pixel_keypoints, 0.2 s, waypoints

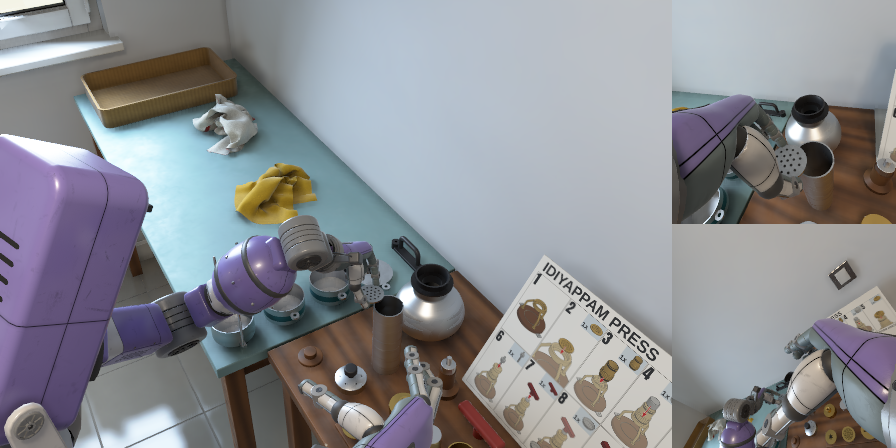R 28 156 669, -36 -38 85, 93 -19 30, 96, tips 15 -12 123, 21 106 124, 4 106 125, -13 107 122. L 63 123 1181, 33 80 50, -37 60 -71, 28, tips 15 -16 124, 15 -75 125, 6 -44 67, -10 -41 60. Camera 1855, -1 -78 -63

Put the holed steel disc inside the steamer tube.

R578839500 L517521501535607504540589495t500494499i500507499m500500500
